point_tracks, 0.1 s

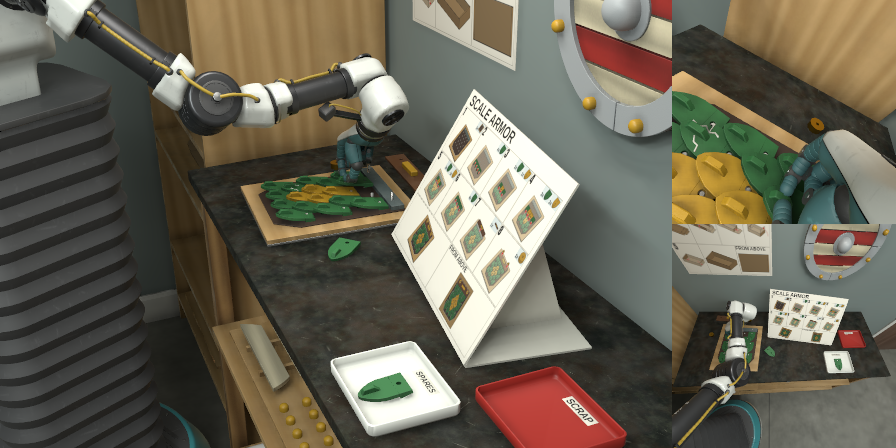R 20 -84 1777, -12 91 39, -28 -41 87, 0, tips 18 37 107, 19 55 108, 7 45 63, -10 42 56, -22 41 51. Base. Camera 748, -4 -90 -44
0: (353.0, 122.8, 1.730)
1: (346.5, 182.4, 1.769)
2: (343.5, 178.7, 1.786)
3: (0.018, 0.037, 0.107)
4: (0.019, 0.055, 0.108)
5: (0.007, 0.045, 0.063)
6: (-0.010, 0.042, 0.056)
7: (-0.022, 0.041, 0.051)
base: (0.000, 0.000, 0.000)

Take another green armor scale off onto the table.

0: (353.2, 118.8, 1.727)
1: (346.7, 178.7, 1.765)
2: (343.7, 175.0, 1.782)
3: (0.021, 0.059, 0.090)
4: (0.024, 0.034, 0.092)
6: (-0.011, 0.042, 0.056)
7: (-0.021, 0.041, 0.052)
